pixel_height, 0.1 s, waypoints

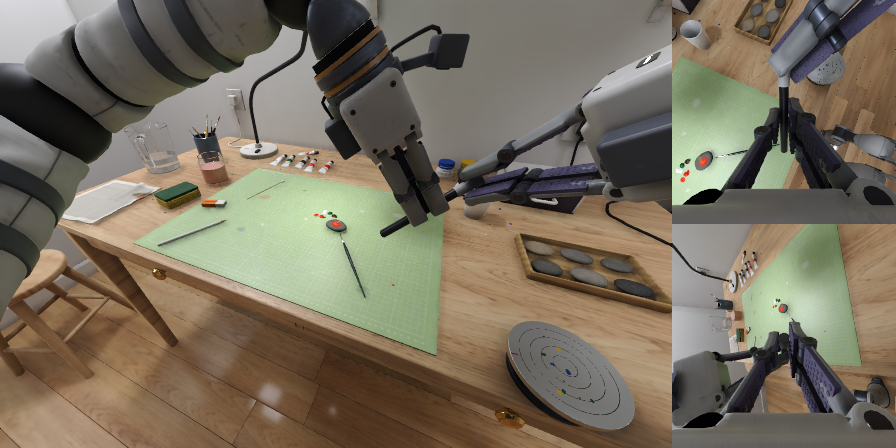R 161 112 233, -40 63 66, 55 74 -38, 12. L 102 144 239, 55 83 1, 4 -1 -100, 10. Camera 345, 0 59 81, 100 0 0

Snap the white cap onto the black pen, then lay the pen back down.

R471185225498498501488 L430195210501500496490
